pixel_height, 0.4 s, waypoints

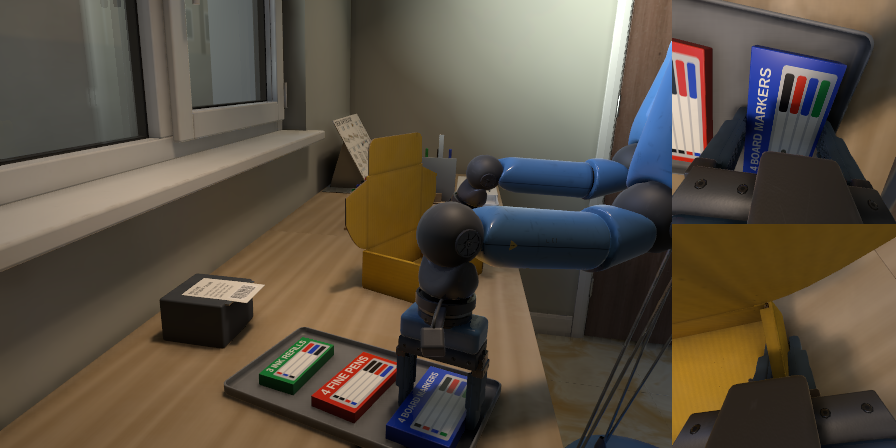R 237 390 1144, -34 90 28, 64 0 77, 14. L 131 395 567, 0 100 0, 86 0 -50, 76. Base. Camera 414, 0 27 96, 100 -1 0

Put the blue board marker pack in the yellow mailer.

R436254018502500502496 L440350092498500505497 B500500500
